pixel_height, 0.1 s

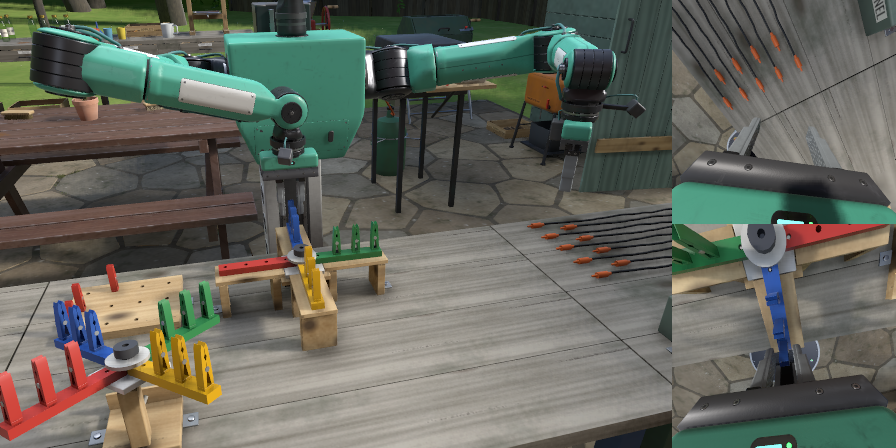R -99 437 960, -1 100 0, -98 -1 -21, 26. L 452 371 942, 0 100 0, -42 0 -91, 68. Base. Camera 566, -1 44 90, 100 1 0

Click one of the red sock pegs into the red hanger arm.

R290204136 L566177194 B500500500
